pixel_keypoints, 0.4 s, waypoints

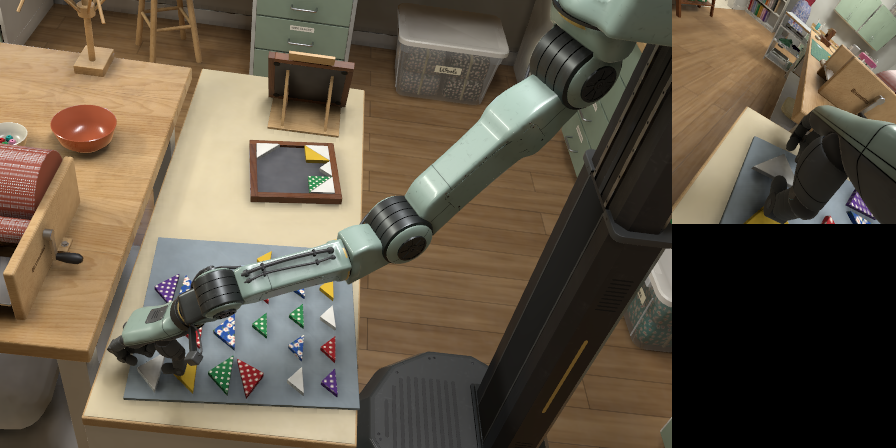R -348 268 1322, -12 72 68, -98 -20 4, 28, tips 22 23 129, 22 89 130, 8 52 89, -13 48 80. Base. Camera 1169, 13 -72 -68

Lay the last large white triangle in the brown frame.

R309660511326722511299714510t500501500i500500500m500500500r500500500 B500500500
